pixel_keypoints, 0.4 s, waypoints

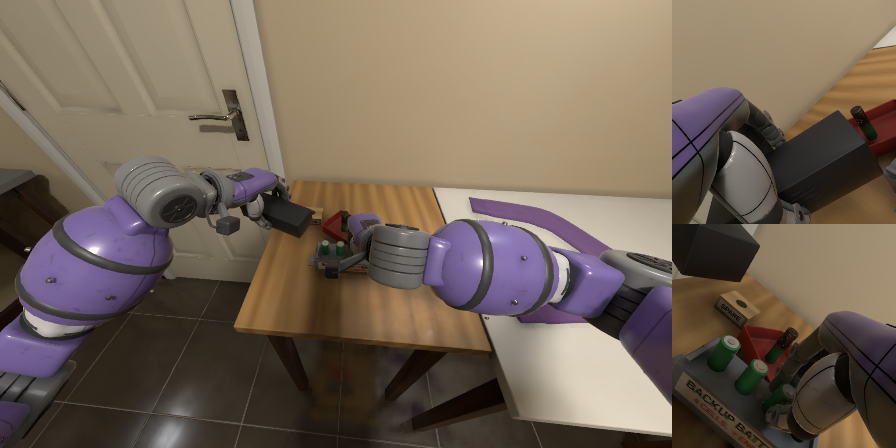R 44 56 499, -3 53 84, -11 -84 53, 10, tips 15 34 124, 23 59 126, 6 59 125, -10 43 56. L -126 -28 478, 15 47 87, -43 82 -37, 51, tips 14 -12 124, 21 -77 126, 4 -78 125, -13 -79 121. Camera 451, 0 -72 -70

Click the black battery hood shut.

R526490499520547495517525502t500498500i500502500m500502500r500500500 L413423499433495505447464493t501468493i500516498m500510497r501505500
